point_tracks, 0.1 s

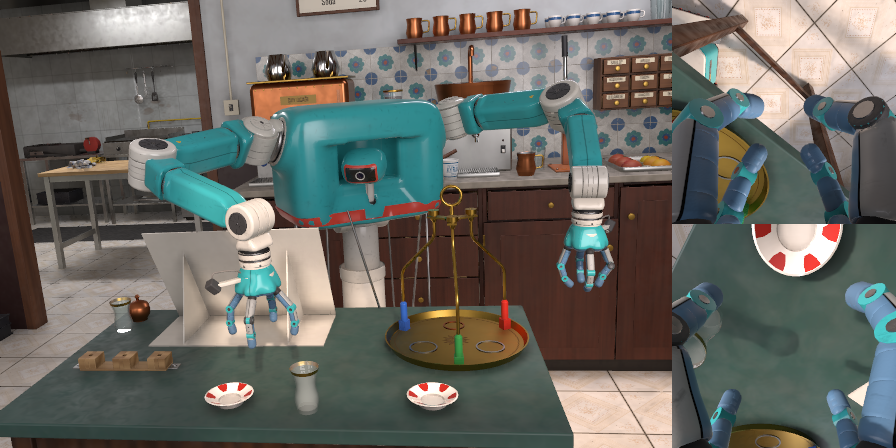R -138 198 1197, 8 97 23, 22 -24 94, 107, tips 0 -60 123, 61 0 123, 0 61 123, -60 0 123. L 527 122 1343, 5 97 23, 99 -2 -15, 42, tips 0 28 123, 28 0 123, 0 -28 123, -28 0 123. Base. Camera 575, -7 -97 -22
0: (255.0, 267.3, 1.169)
1: (250.4, 341.9, 1.137)
2: (272.7, 315.1, 1.257)
3: (0.000, -0.060, 0.123)
4: (0.061, 0.000, 0.123)
5: (0.000, 0.061, 0.123)
6: (-0.060, 0.000, 0.123)
10: (585.5, 225.6, 1.315)
11: (598.5, 280.5, 1.338)
12: (568.0, 280.5, 1.347)
13: (0.000, 0.028, 0.123)
14: (0.028, 0.000, 0.123)
15: (0.000, -0.028, 0.123)
16: (-0.028, 0.000, 0.123)
base: (0.000, 0.000, 0.000)

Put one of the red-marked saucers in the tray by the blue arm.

0: (234.2, 286.5, 1.165)
1: (225.3, 361.7, 1.132)
2: (254.7, 333.9, 1.250)
5: (0.000, 0.060, 0.124)
10: (585.5, 225.6, 1.315)
11: (598.5, 280.5, 1.338)
12: (567.9, 280.6, 1.347)
13: (0.000, 0.027, 0.123)
16: (-0.027, 0.000, 0.123)
